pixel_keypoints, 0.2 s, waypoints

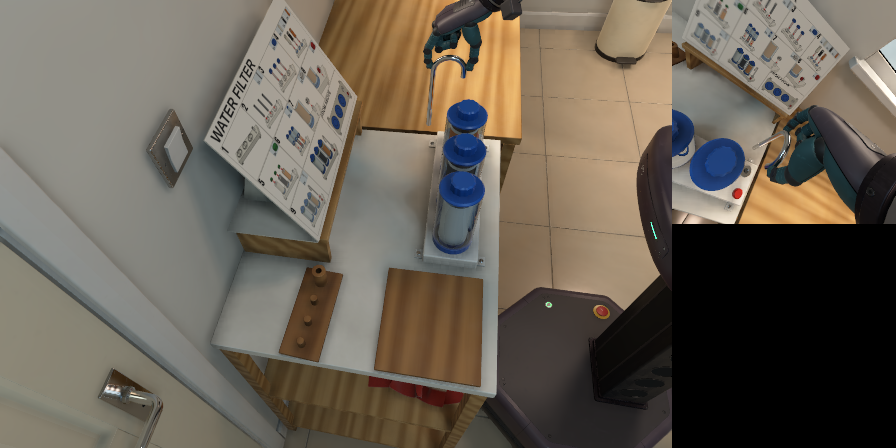R 225 -317 928, 11 57 82, -97 -12 21, 41, tips 15 9 124, 15 85 125, 6 45 62, -10 43 56, -22 42 51. Base. Camera 868, -9 -57 -82

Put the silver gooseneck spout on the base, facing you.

R619177510625262511601261508t502523497i502477497m500500500r500500500l501500500 B500500500
